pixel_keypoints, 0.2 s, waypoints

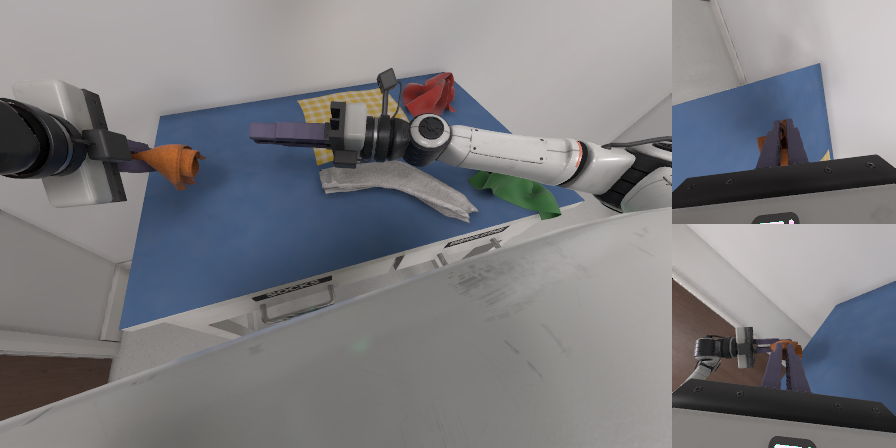R -122 -146 368, -100 -7 6, 6 -2 100, 8. L -315 -111 402, -11 -17 98, -10 -98 -18, 10. Base. Head -19 58. Camera 1137, 0 -53 -85

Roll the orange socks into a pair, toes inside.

R497369500419358493428370507 L258411526315399511319421514 B500500500
